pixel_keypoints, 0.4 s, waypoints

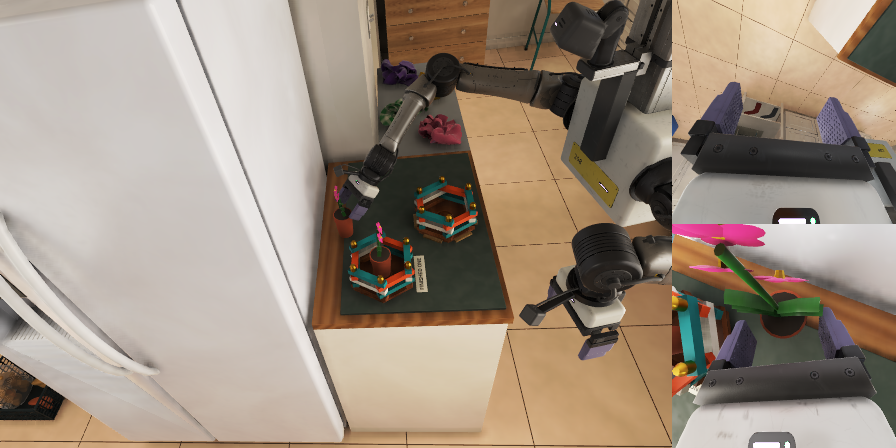R 39 -51 1337, -51 79 35, -46 -59 66, 78. L 397 165 722, 15 68 71, -15 -70 70, 94. Base. Camera 1036, -15 -68 -71

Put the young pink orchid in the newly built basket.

R527437507514498507500471506 L756583500
